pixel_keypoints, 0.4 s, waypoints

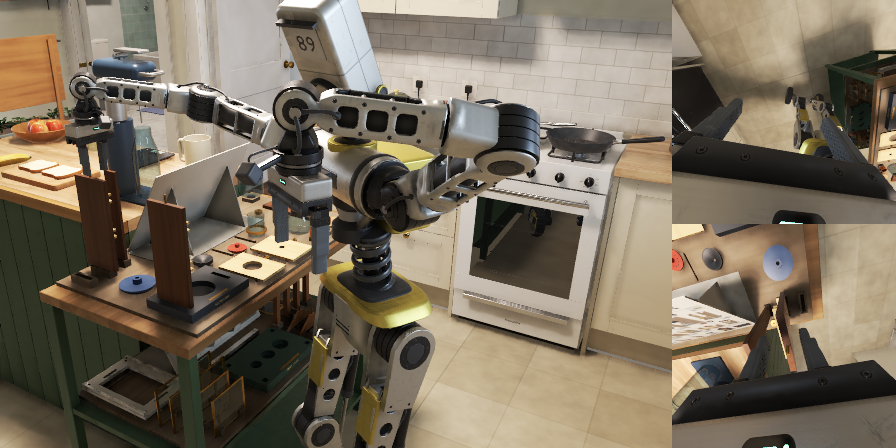R -616 -143 1575, -1 92 38, -50 33 -81, 42. L -53 36 897, -1 92 39, -50 -34 80, 110. Base. Camera 804, 1 -92 -38

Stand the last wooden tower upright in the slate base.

R256378513272439512252449513 L462418500 B500500500
